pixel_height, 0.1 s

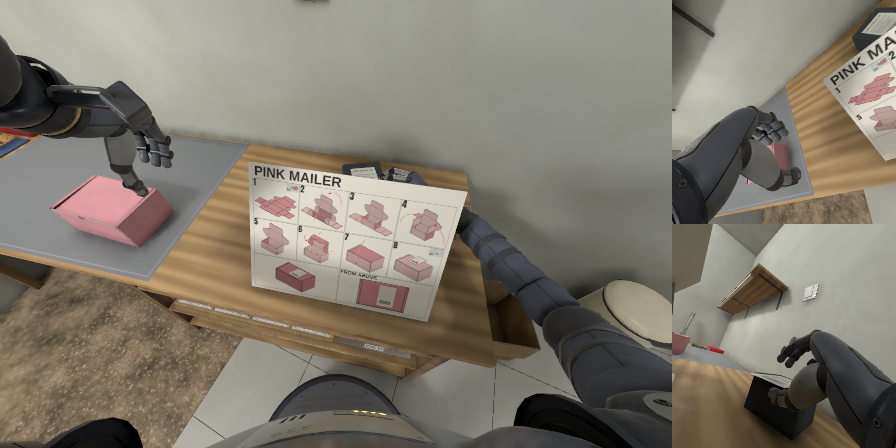R 132 484 503, -84 41 34, -25 -87 42, 39, tips 15 20 125, 24 74 125, 6 74 125, -10 41 66, -21 39 59. L -287 254 302, -17 99 1, -4 0 -100, 51, tips 15 -14 124, 21 -80 125, 4 -80 125, -12 -80 121, -28 -82 109. Base. Head -3 52. Camera 578, 0 78 62, 100 0 0

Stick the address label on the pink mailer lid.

R382189093500500500499t500503500i500498500m500498500r500500500l501500499 L151172324500500500501t500501500m500500499r500500500l500500500 B500500500
